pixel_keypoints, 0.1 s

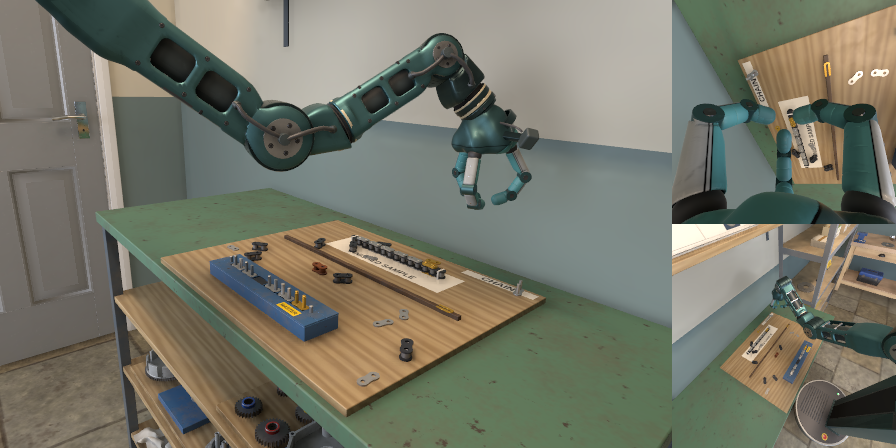R 242 -30 749, 10 94 34, -99 5 14, 24, tips 0 -20 136, 18 10 136, -18 10 137. Base. Camera 368, 3 -95 -30

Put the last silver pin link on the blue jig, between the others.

R673344512687450513661454511t500500500i500500500m500500500 B500500500
